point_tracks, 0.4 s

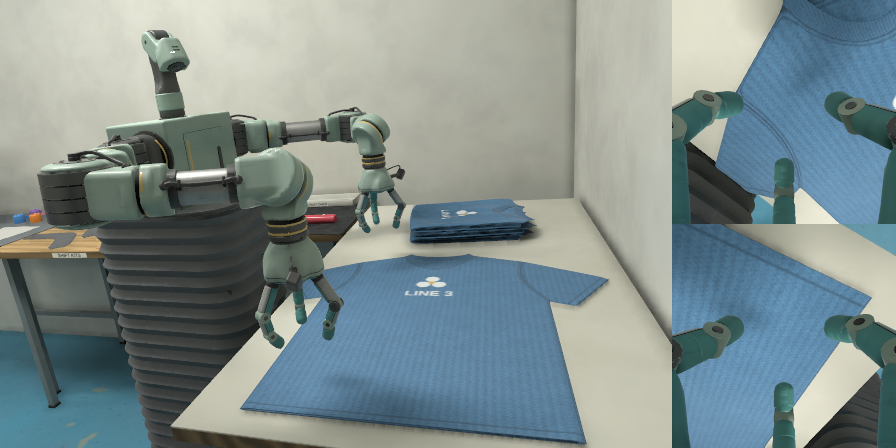R -53 163 753, 11 96 27, -91 -1 41, 69, tips 0 -43 147, 37 21 147, -37 21 147. L 115 -2 1265, 12 96 27, 91 1 -41, 69, tips 0 43 146, 37 -21 147, -37 -21 147. Base. Camera 471, -12 -96 -27
0: (290.7, 255.5, 0.720)
1: (327.3, 330.1, 0.734)
2: (276.8, 324.6, 0.771)
3: (0.000, -0.043, 0.147)
4: (0.037, 0.021, 0.147)
5: (-0.037, 0.021, 0.147)
10: (374.4, 177.5, 1.232)
11: (395.0, 222.4, 1.246)
12: (362.7, 222.2, 1.283)
13: (0.000, 0.043, 0.146)
14: (0.037, -0.021, 0.147)
15: (-0.037, -0.021, 0.147)
base: (0.000, 0.000, 0.000)

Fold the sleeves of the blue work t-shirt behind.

0: (292.2, 265.4, 0.709)
1: (331.0, 339.3, 0.727)
2: (276.9, 336.8, 0.755)
4: (0.037, 0.022, 0.147)
5: (-0.037, 0.022, 0.147)
10: (375.9, 181.4, 1.240)
11: (397.1, 225.3, 1.258)
12: (364.0, 226.3, 1.286)
14: (0.037, -0.022, 0.146)
